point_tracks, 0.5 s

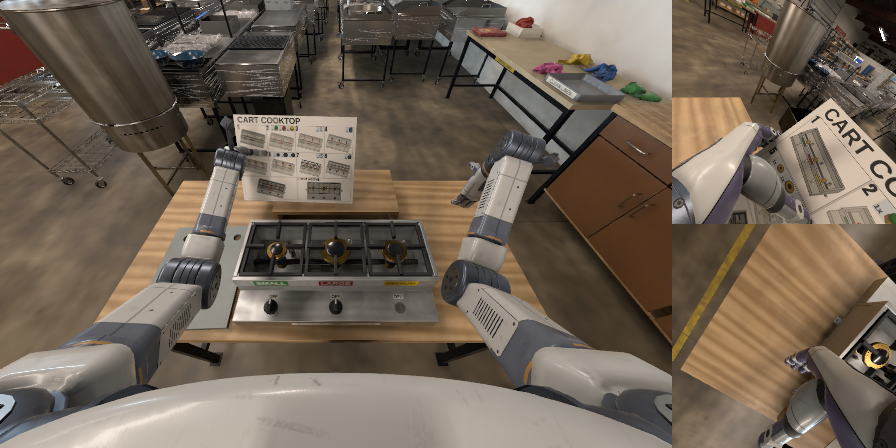R 420 -129 714, 3 -33 94, -2 94 33, 96, tips 15 -12 123, 21 106 124, 4 107 125, -12 107 122, -28 104 102. L -306 -260 804, 39 -34 86, 92 17 -35, 96, tips 15 12 123, 21 -106 124, 4 -106 125, -13 -107 121, -28 -104 102. Base. Head 0 52. Camera 1525, 0 -62 -79
0: (490.2, 189.8, 0.601)
1: (470.8, 163.8, 0.695)
2: (462.8, 200.3, 0.733)
3: (0.015, -0.012, 0.123)
4: (0.021, 0.106, 0.124)
5: (0.004, 0.107, 0.125)
6: (-0.012, 0.107, 0.122)
7: (-0.028, 0.104, 0.102)
10: (222.4, 152.9, 0.701)
11: (262.8, 151.5, 0.783)
12: (237.3, 149.7, 0.824)
13: (0.015, 0.012, 0.123)
14: (0.021, -0.106, 0.124)
15: (0.004, -0.106, 0.125)
16: (-0.013, -0.107, 0.121)
17: (-0.028, -0.104, 0.102)
base: (0.000, 0.000, 0.000)
head: (0.001, 0.906)

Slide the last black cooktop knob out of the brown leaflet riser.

0: (490.2, 189.9, 0.601)
1: (470.8, 163.9, 0.695)
2: (462.8, 200.4, 0.733)
4: (0.021, 0.106, 0.125)
6: (-0.013, 0.107, 0.122)
7: (-0.028, 0.105, 0.102)
10: (231.8, 153.6, 0.698)
11: (271.2, 151.9, 0.782)
12: (245.0, 150.4, 0.822)
16: (-0.013, -0.107, 0.122)
17: (-0.029, -0.105, 0.102)
